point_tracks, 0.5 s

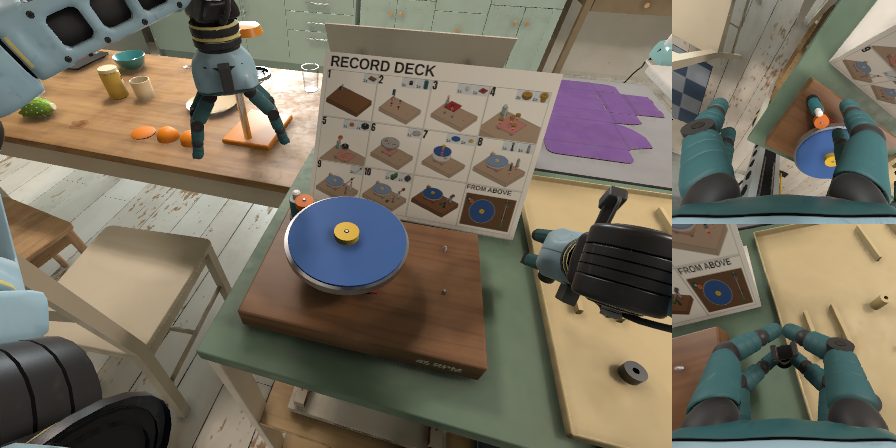R 332 50 492, 36 5 93, 86 36 -35, 0, tips 19 -10 129, 19 6 128, -19 13 131, -19 -12 131. L -151 -137 521, 0 70 72, 95 -22 22, 112, tips 19 66 131, 19 -66 131, -19 -66 131, -19 66 131. Base. Camera 490, 0 -70 -72
0: (585.3, 261.0, 0.380)
1: (550.2, 253.8, 0.496)
2: (565.0, 259.1, 0.489)
3: (0.019, -0.010, 0.129)
4: (0.019, 0.006, 0.128)
5: (-0.019, 0.013, 0.131)
6: (-0.019, -0.012, 0.131)
10: (220.5, 56.0, 0.435)
11: (280.3, 129.9, 0.536)
12: (195.6, 143.5, 0.507)
13: (0.019, 0.066, 0.131)
14: (0.019, -0.066, 0.131)
15: (-0.019, -0.066, 0.131)
16: (-0.019, 0.066, 0.131)
base: (0.000, 0.000, 0.000)

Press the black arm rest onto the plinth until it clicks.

0: (464.9, 258.6, 0.375)
1: (454.0, 250.7, 0.492)
2: (472.1, 257.5, 0.483)
3: (0.019, -0.013, 0.130)
4: (0.019, 0.010, 0.129)
5: (-0.019, 0.009, 0.129)
6: (-0.019, -0.009, 0.129)
10: (220.0, 56.1, 0.436)
11: (279.9, 129.9, 0.536)
12: (195.3, 143.5, 0.507)
14: (0.019, -0.067, 0.131)
15: (-0.019, -0.065, 0.131)
